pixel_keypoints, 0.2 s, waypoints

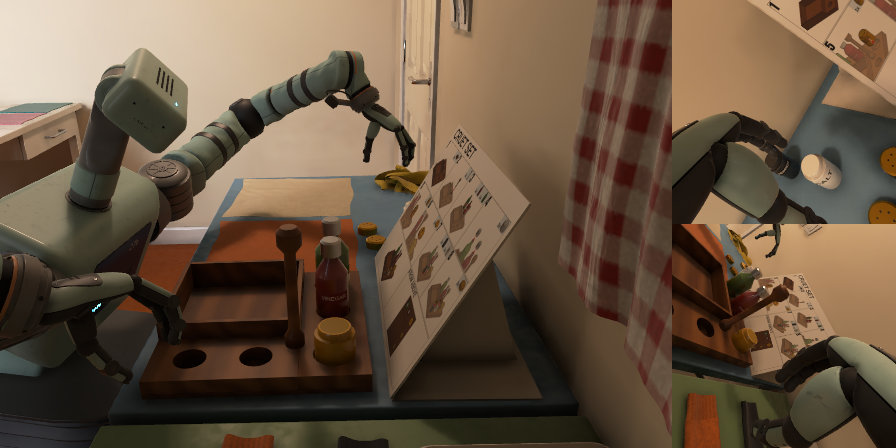R -180 121 545, 42 81 41, 62 -58 52, 40, tips 13 13 104, 18 66 105, 4 65 105. L 105 -135 1199, 0 94 35, -93 -12 35, 72, tips 12 4 105, 18 -82 105, 4 -81 105. Base. Camera 482, -2 -93 -37

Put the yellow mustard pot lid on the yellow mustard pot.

R234540500287721502332660498t500500500i500500500m500500500 L561319531538401528582405534t500500500i500500500m500500500 B500500500
